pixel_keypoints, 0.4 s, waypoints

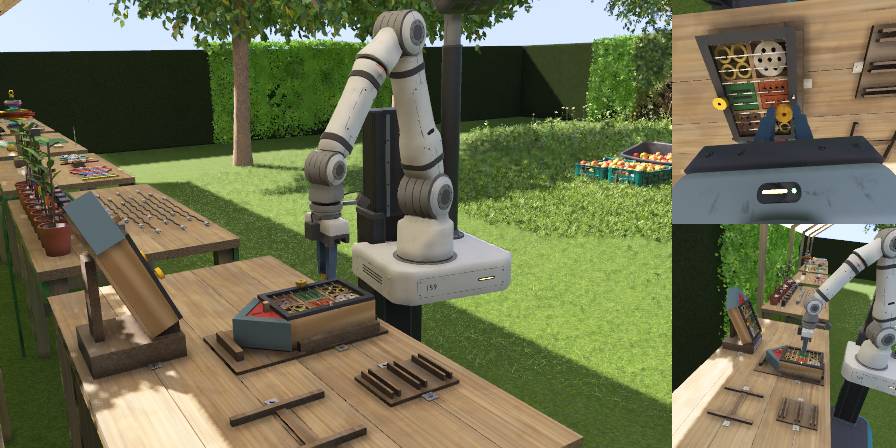R -19 101 1352, 1 97 26, 52 22 -83, 23. Base. Camera 594, -2 -97 -25

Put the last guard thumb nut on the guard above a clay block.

R492502496491580488496584502 B500500500
